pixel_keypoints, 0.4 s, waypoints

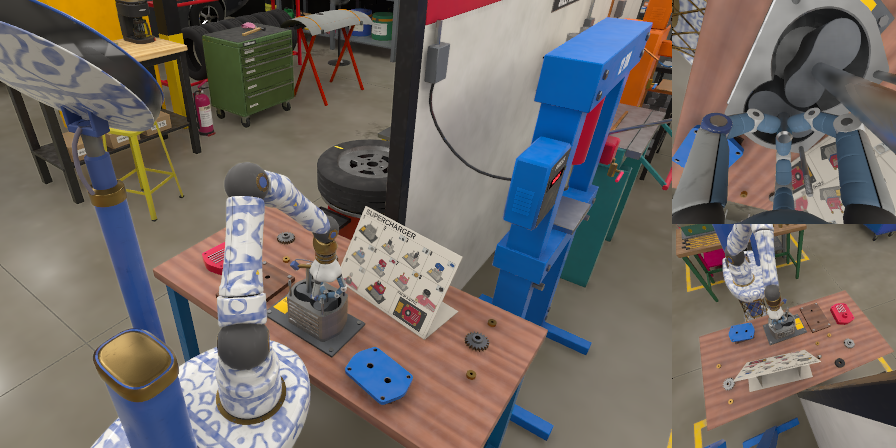R -31 219 1463, -1 82 57, 57 -47 67, 10, tips 0 -13 132, 11 7 133, -11 6 133. Base. Camera 1124, 0 -83 -55

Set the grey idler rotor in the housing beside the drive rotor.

R489561500487610502491604498t500499500i501500500m499500500 B500500500
